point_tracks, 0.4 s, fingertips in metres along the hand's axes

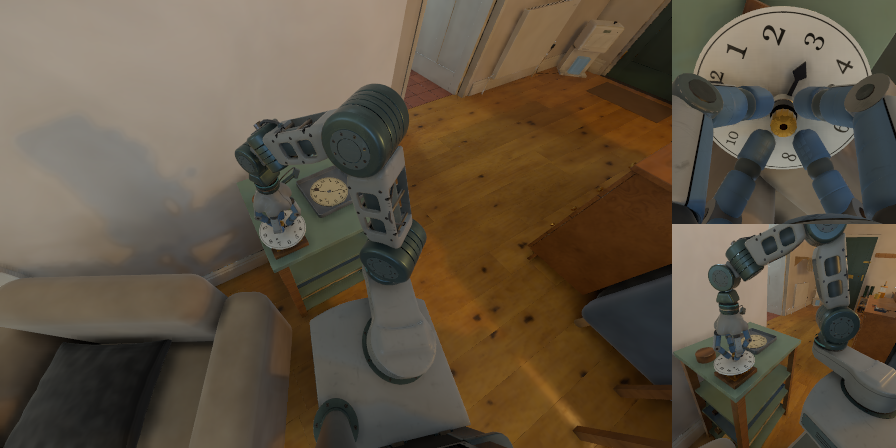R -172 -7 737, 0 56 83, 12 82 -56, 28, tips 0 -23 157, 23 0 157, 0 23 158, -23 0 157. Base. Camera 713, 0 -56 -83
0: (271.0, 195.6, 0.637)
1: (279.9, 214.7, 0.750)
2: (279.7, 227.2, 0.723)
3 thumb: (0.000, -0.023, 0.157)
4 index: (0.023, 0.000, 0.157)
5 middle: (0.000, 0.023, 0.158)
6 ring: (-0.023, 0.000, 0.157)
base: (0.000, 0.000, 0.000)

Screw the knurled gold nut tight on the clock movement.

0: (270.9, 195.6, 0.638)
1: (277.0, 217.5, 0.744)
2: (282.1, 224.3, 0.730)
3 thumb: (0.000, -0.015, 0.157)
4 index: (0.015, 0.000, 0.157)
5 middle: (0.000, 0.014, 0.158)
6 ring: (-0.017, 0.000, 0.157)
